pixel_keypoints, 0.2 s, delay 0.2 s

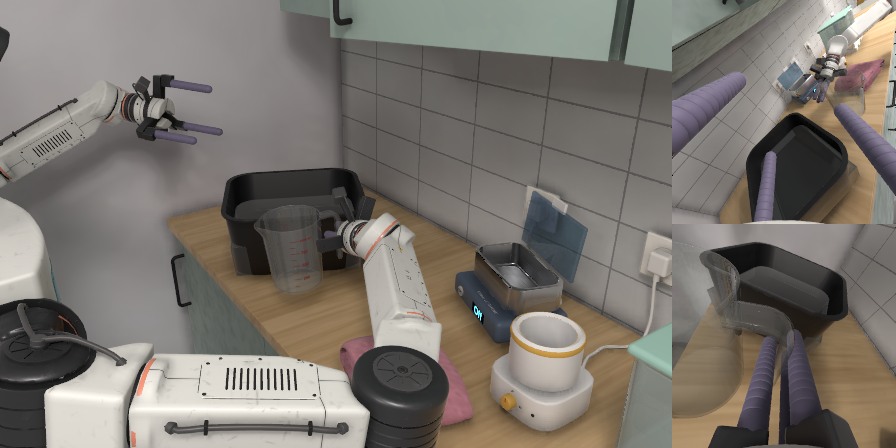R 1 19 1246, -34 -6 94, 30 -95 5, 17. L -278 -221 1293, 95 20 -24, -31 72 -62, 116. Camera 693, -3 -91 -42

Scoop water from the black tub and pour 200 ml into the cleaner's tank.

R508446469494454477497434475 L321332500355375500383316500
